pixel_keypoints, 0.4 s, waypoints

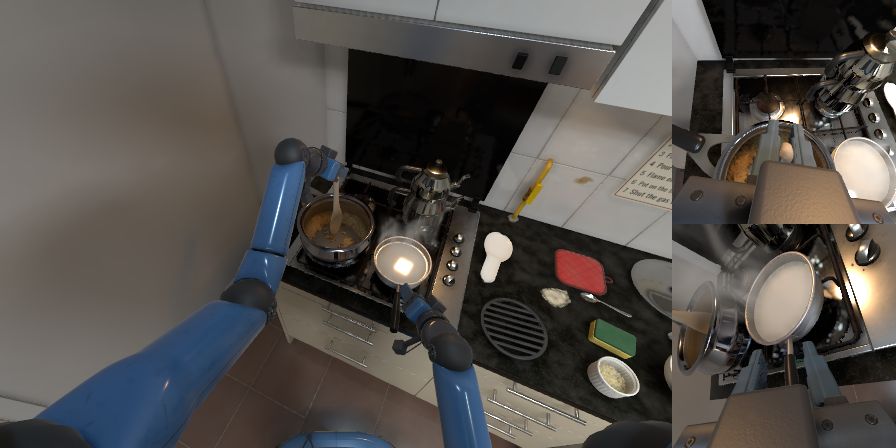R 197 185 773, -8 -26 96, 76 61 22, 42. L 13 -151 838, 48 -2 88, 77 49 -41, 14. Base. Head 0 50. Camera 911, 0 -64 -77

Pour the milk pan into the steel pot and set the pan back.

R592644499 L466406503493420507488415500 B500500500 E501500
